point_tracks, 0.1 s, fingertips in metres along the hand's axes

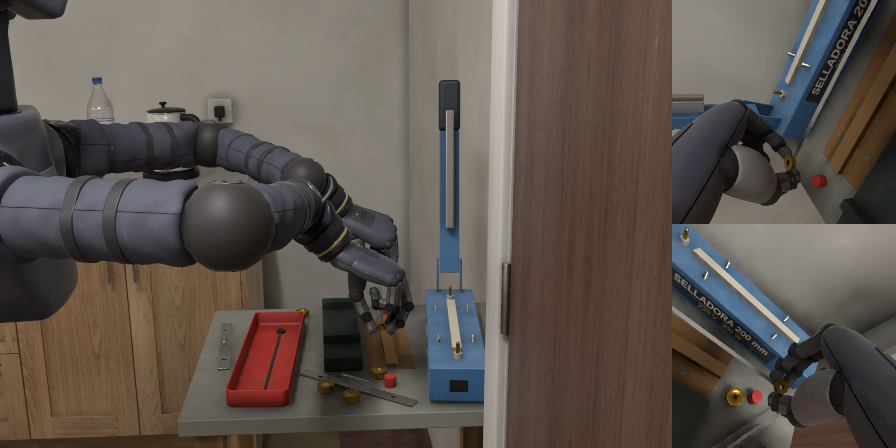R 66 147 1179, 9 97 25, 99 -10 2, 9, tips 15 35 124, 23 59 126, 6 60 126, -9 41 61, -22 40 55. L 77 87 1421, 17 77 62, -95 -2 30, 3, tips 15 -34 124, 16 -60 125, 7 -44 68, -10 -41 61, -22 -40 55. Base. Camera 525, -2 -97 -24
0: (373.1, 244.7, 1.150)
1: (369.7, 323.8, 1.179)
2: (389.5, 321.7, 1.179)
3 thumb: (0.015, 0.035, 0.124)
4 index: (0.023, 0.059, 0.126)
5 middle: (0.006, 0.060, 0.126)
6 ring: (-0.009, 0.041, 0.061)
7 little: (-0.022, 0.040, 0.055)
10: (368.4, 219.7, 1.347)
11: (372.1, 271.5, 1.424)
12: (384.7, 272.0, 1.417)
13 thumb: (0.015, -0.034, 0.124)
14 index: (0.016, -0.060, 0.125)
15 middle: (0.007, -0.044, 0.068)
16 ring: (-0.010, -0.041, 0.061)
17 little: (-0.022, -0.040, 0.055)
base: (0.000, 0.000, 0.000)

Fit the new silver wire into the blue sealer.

0: (392.4, 244.8, 1.121)
1: (391.7, 325.5, 1.151)
2: (405.6, 324.3, 1.151)
3 thumb: (0.015, 0.039, 0.123)
4 index: (0.024, 0.057, 0.125)
5 middle: (0.006, 0.057, 0.125)
6 ring: (-0.010, 0.041, 0.061)
10: (388.4, 219.3, 1.318)
11: (393.3, 272.3, 1.395)
12: (404.5, 272.8, 1.388)
13 thumb: (0.015, -0.037, 0.123)
14 index: (0.016, -0.057, 0.124)
base: (0.000, 0.000, 0.001)
